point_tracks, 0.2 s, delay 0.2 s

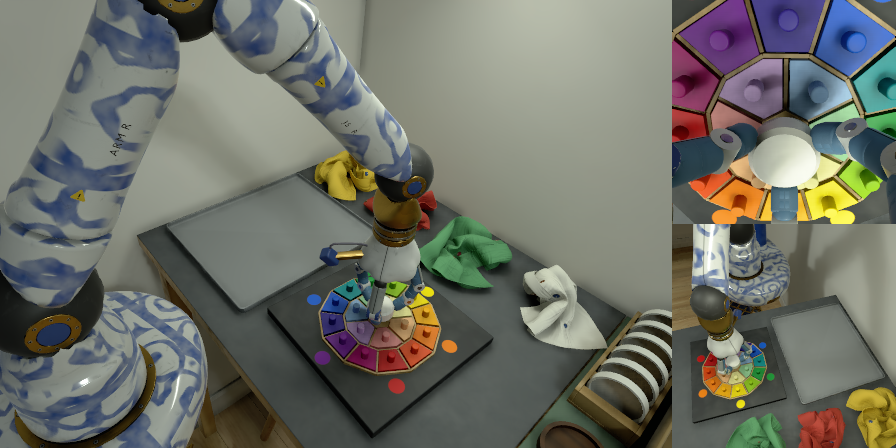R 73 130 726, -5 78 63, 36 -57 74, 37, tips 0 -27 145, 23 13 146, -22 13 145. Base. Camera 611, 6 -78 -62
0: (389.7, 248.5, 0.650)
1: (375.3, 316.6, 0.705)
2: (385.3, 291.7, 0.747)
3: (0.000, -0.027, 0.145)
4: (0.023, 0.013, 0.146)
5: (-0.022, 0.013, 0.145)
base: (0.000, 0.000, 0.000)

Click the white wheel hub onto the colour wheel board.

0: (389.6, 251.3, 0.655)
1: (376.7, 315.3, 0.715)
2: (384.0, 297.0, 0.746)
3: (0.000, 0.001, 0.131)
4: (-0.009, -0.008, 0.123)
5: (0.010, -0.006, 0.124)
